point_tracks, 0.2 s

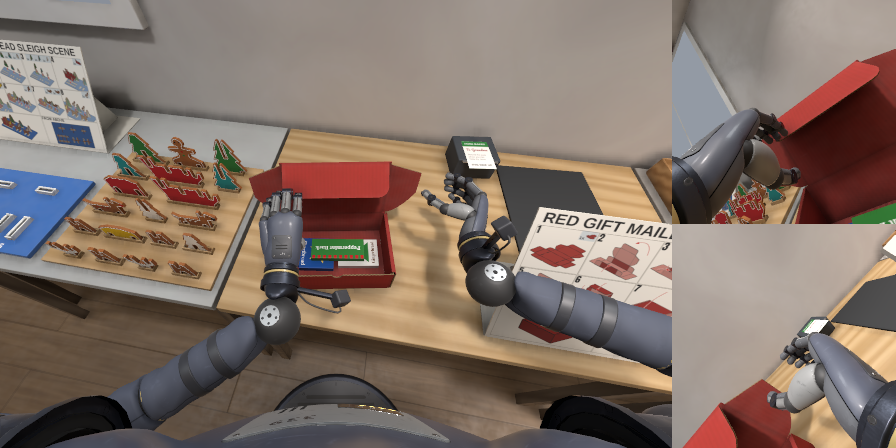R 217 -77 597, -59 -57 57, 80 -49 34, 55, tips 15 12 124, 21 82 125, 4 82 126, -13 82 122, -27 85 109. L -81 -21 590, -2 -40 92, 1 92 40, 55, tips 15 -12 124, 21 -81 125, 4 -82 125, -12 -82 121, -28 -84 109. Base. Head 0 56. Camera 1449, 0 -57 -82
0: (490.5, 218.5, 0.529)
1: (426.3, 194.3, 0.584)
2: (450.7, 178.1, 0.610)
3: (0.015, 0.012, 0.124)
4: (0.021, 0.082, 0.125)
5: (0.004, 0.082, 0.126)
6: (-0.013, 0.082, 0.122)
7: (-0.027, 0.085, 0.109)
10: (287.8, 238.8, 0.480)
11: (296.8, 229.1, 0.605)
12: (294.6, 195.3, 0.575)
13: (0.015, -0.012, 0.124)
14: (0.021, -0.081, 0.125)
15: (0.004, -0.082, 0.125)
16: (-0.012, -0.082, 0.121)
17: (-0.028, -0.084, 0.109)
base: (0.000, 0.000, 0.000)
head: (0.000, 0.969)

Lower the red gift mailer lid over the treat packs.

0: (490.2, 218.4, 0.529)
1: (426.1, 194.3, 0.584)
2: (450.4, 178.1, 0.610)
3: (0.015, 0.011, 0.124)
4: (0.021, 0.082, 0.126)
6: (-0.013, 0.083, 0.122)
7: (-0.028, 0.084, 0.110)
10: (279.9, 252.8, 0.454)
11: (291.7, 237.1, 0.578)
12: (288.7, 202.5, 0.545)
13: (0.015, -0.011, 0.124)
14: (0.021, -0.082, 0.125)
15: (0.004, -0.082, 0.126)
